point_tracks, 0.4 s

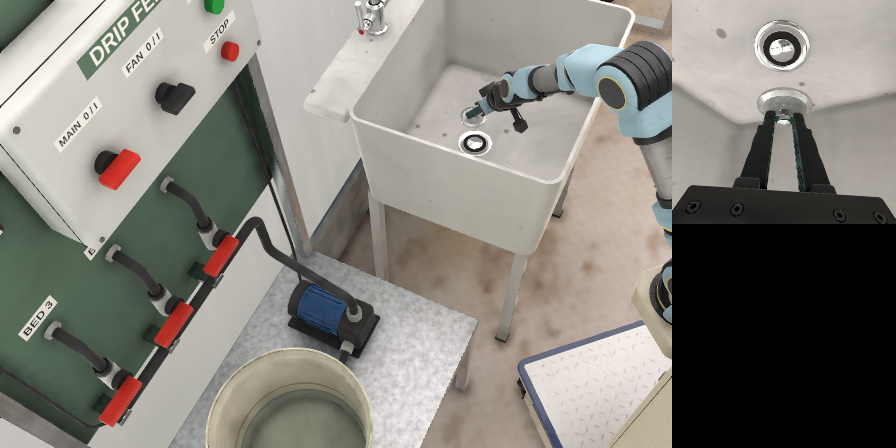R 350 -283 1716, -20 6 98, -84 50 -21, 20. Camera 2009, -11 -53 -84
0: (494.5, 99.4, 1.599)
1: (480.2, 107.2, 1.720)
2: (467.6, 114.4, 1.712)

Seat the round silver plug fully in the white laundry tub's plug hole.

0: (496.0, 110.7, 1.634)
1: (479.0, 119.2, 1.753)
2: (472.7, 122.8, 1.749)
